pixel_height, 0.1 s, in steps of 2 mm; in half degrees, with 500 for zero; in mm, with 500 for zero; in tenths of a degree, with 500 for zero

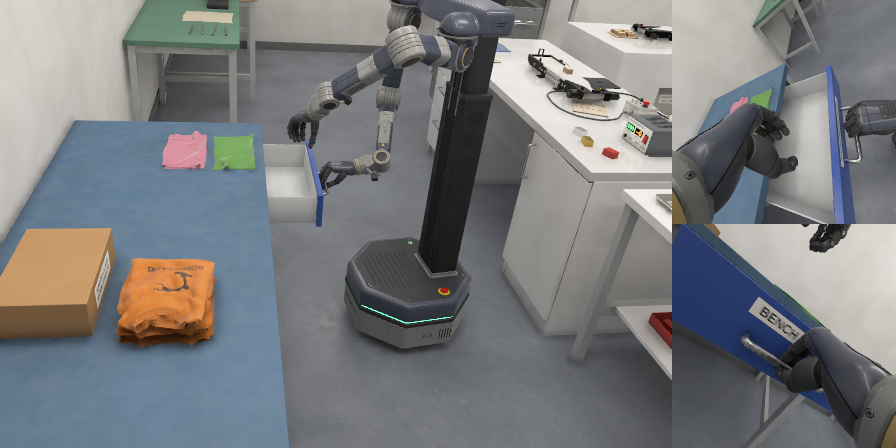R 28 1042 1981, -60 79 -9, -78 -61 -12, 0, tips 16 42 123, 21 50 125, 6 46 123, -12 47 121, -27 57 109. L -39 826 1885, -3 100 4, 59 6 -81, 36, tips 15 -21 125, 21 -72 125, 4 -72 125, -13 -73 122, -28 -74 109. Base. Camera 1727, 4 52 85, 100 -7 0

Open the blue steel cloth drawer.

R322184344500501500500t505534480i498477488m500494497r500495498l501497499 L305140451500500500501t499501500i500501500m500501500r500500500l500500500 B500500500
